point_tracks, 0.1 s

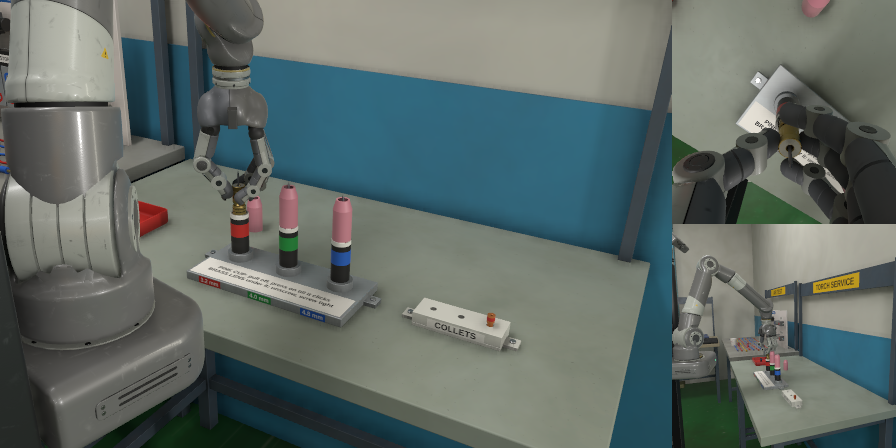R -172 -63 1142, -3 91 41, 99 -3 14, 15, tips 0 -15 175, 30 4 174, 0 24 180, -30 8 175. Camera 570, 3 -91 -41
0: (232.0, 117.4, 1.093)
1: (223.9, 186.2, 1.140)
2: (244.9, 185.8, 1.145)
3: (0.000, -0.015, 0.175)
4: (0.030, 0.004, 0.174)
5: (0.000, 0.024, 0.180)
6: (-0.030, 0.008, 0.175)

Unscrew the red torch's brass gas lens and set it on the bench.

0: (232.4, 117.8, 1.091)
1: (229.4, 187.5, 1.136)
2: (240.2, 185.5, 1.146)
3: (0.000, -0.001, 0.169)
4: (0.030, 0.003, 0.174)
5: (0.000, 0.001, 0.172)
6: (-0.030, 0.007, 0.175)
